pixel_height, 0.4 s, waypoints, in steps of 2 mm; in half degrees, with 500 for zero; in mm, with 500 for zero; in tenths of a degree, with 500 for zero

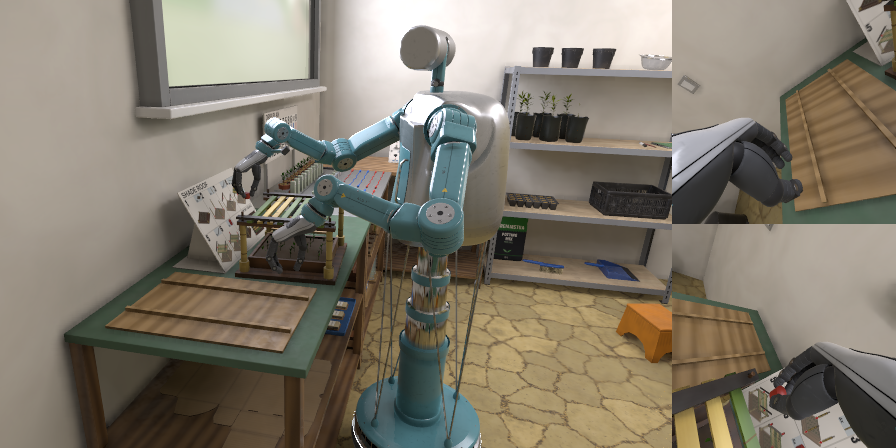R -272 389 1459, 0 100 0, -93 0 -38, 10, tips 15 37 124, 22 63 126, 3 61 126. L -108 474 1076, 0 100 0, 98 0 18, 28, tips 15 -25 124, 21 -68 125, 4 -68 125. Base. Camera 1456, 1 32 95, 100 -3 0

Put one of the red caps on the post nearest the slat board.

R241200526499500500490t500508497i500497499m501496498 L287265491500500500501t500500500i500500500m500500500
